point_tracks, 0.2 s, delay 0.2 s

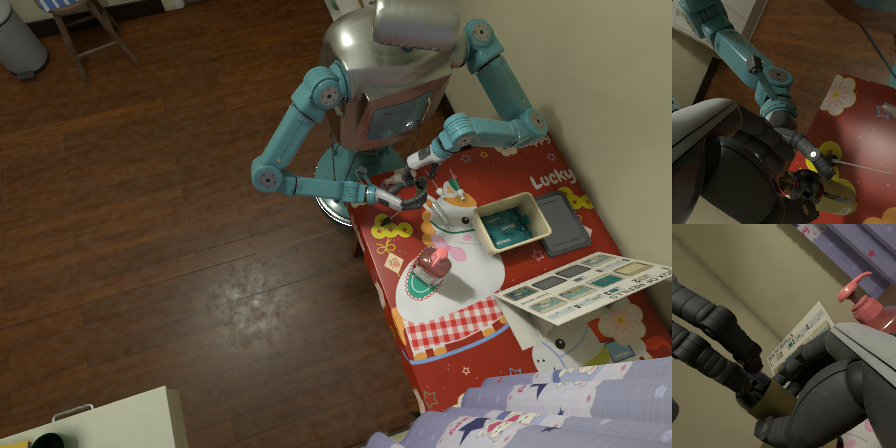R 263 -111 1336, 91 -41 7, 39 77 -50, 30, tips 15 24 125, 22 68 126, 4 69 125. L 259 -141 1296, 20 53 82, 98 -12 -16, 41, tips 15 -18 125, 21 -75 125, 5 -74 125. Base. Camera 2061, 3 -38 -93
0: (384.5, 203.4, 1.328)
1: (415.0, 181.9, 1.348)
2: (422.8, 193.5, 1.324)
3: (0.015, 0.024, 0.125)
4: (0.022, 0.068, 0.126)
5: (0.004, 0.069, 0.125)
10: (418.7, 150.0, 1.197)
11: (430.4, 175.3, 1.291)
12: (410.1, 177.9, 1.301)
13: (0.015, -0.018, 0.125)
14: (0.021, -0.075, 0.125)
15: (0.005, -0.074, 0.125)
base: (0.000, 0.000, 0.000)

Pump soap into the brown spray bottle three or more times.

0: (384.5, 203.4, 1.328)
1: (416.2, 183.6, 1.345)
2: (421.6, 191.8, 1.327)
3: (0.017, 0.045, 0.119)
4: (0.021, 0.053, 0.122)
5: (0.004, 0.063, 0.123)
10: (418.8, 149.4, 1.195)
11: (430.4, 174.7, 1.289)
12: (410.2, 177.4, 1.299)
13: (0.015, -0.019, 0.125)
